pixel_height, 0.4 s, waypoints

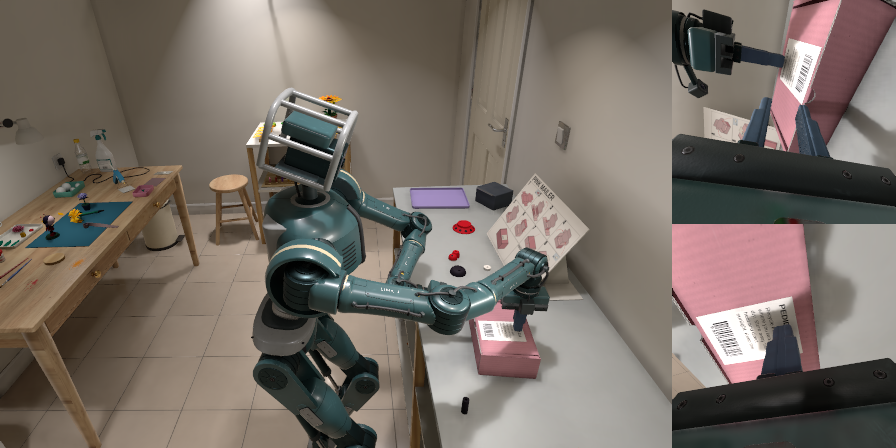R 451 840 883, 0 100 0, 99 0 -14, 0. L 323 823 933, 95 27 -16, -27 96 3, 30. Base. Camera 935, -3 49 87, 100 5 0

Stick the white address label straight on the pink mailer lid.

R503329078500500500500 L456291130502499512500 B500500500
